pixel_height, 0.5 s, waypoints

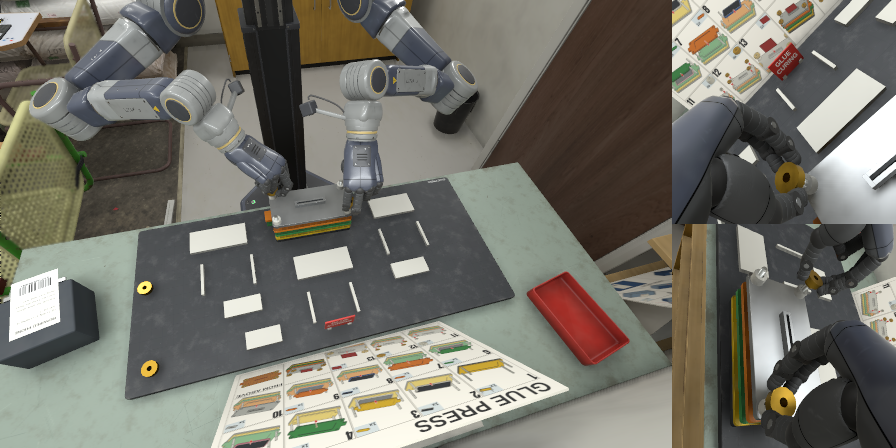R -115 541 437, 0 100 0, 96 0 -27, 17, tips 16 30 124, 24 60 125, 7 65 125, -10 43 56, -22 42 51. L 57 534 399, 0 100 -1, -4 1 100, 19, tips 16 -28 124, 24 -61 126, 6 -63 125, -10 -43 55, -22 -42 51. Base. Camera 654, 4 84 54, 100 -5 0

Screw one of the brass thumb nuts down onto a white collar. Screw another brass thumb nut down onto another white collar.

R271186113500500500485t501519493i499494498m500489496r500500500l500500500 L349198126501500500485t502480494i498511496m500509497r500501500l501500500 B500500500
